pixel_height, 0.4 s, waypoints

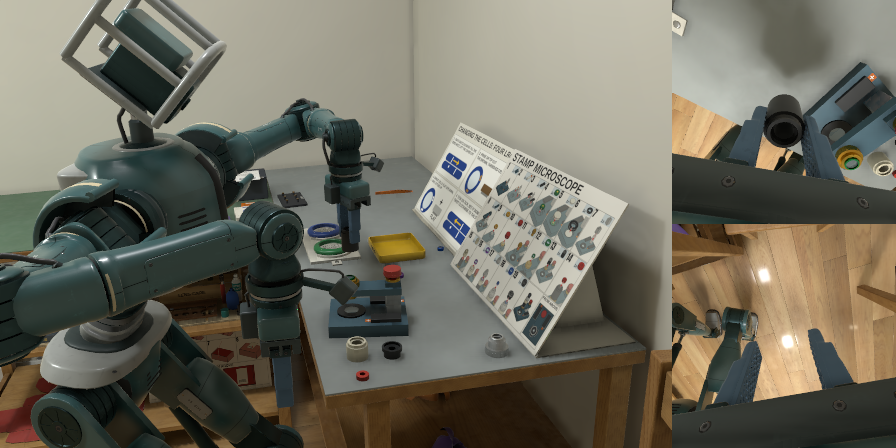R -92 467 716, -1 100 -1, 12 -1 -99, 47. L 2 476 1274, 0 100 1, 46 1 -89, 34. Base. Camera 616, -2 33 94, 100 5 0

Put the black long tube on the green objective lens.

R283383149500500500500 L348244153499510501491 B500500500
